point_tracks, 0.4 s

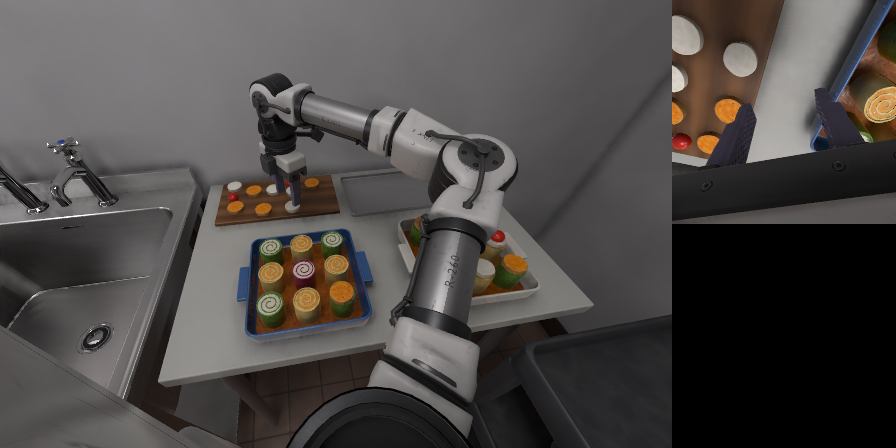R -115 -73 639, 0 71 70, 66 53 -54, 58. Base. Head 22 45. Camera 510, 0 -71 -71
0: (280.0, 147.3, 0.555)
1: (278.4, 185.5, 0.659)
2: (296.5, 200.5, 0.618)
base: (0.000, 0.000, 0.000)
head: (0.384, 0.786)

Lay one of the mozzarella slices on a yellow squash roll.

0: (266.3, 132.4, 0.625)
1: (267.0, 168.9, 0.730)
2: (282.3, 181.6, 0.688)
